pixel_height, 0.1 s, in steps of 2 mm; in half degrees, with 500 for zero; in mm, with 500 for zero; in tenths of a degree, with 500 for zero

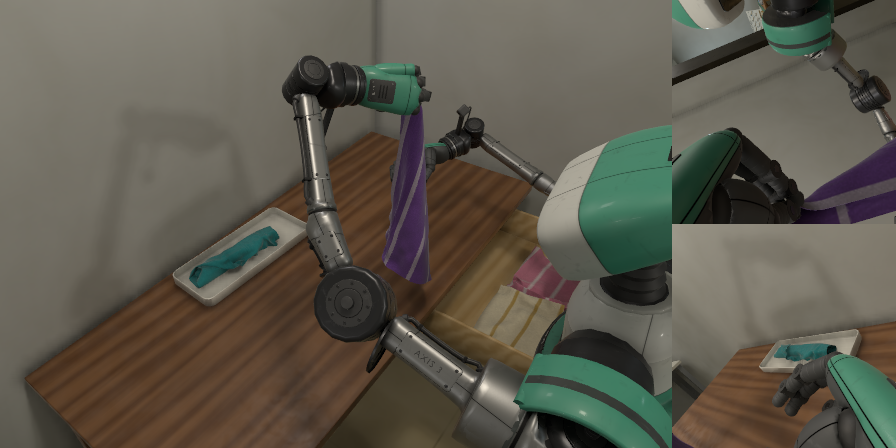R 146 709 1049, -40 34 -85, -90 1 43, 37, tips 15 21 124, 24 73 125, 7 72 125, -10 40 66, -21 39 59. L 119 392 835, 44 33 84, -88 -1 47, 0, tips 15 -42 124, 23 -47 125, 6 -44 124, -10 -43 56, -22 -42 51. Base. Camera 1708, -2 62 78, 100 4 0

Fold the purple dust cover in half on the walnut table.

R407180499500500500501t500500500i500500500m500501501r500501499l501500500 L415095658500504500500t503471486i495514493m499511493r500501500l501501500 B500500500
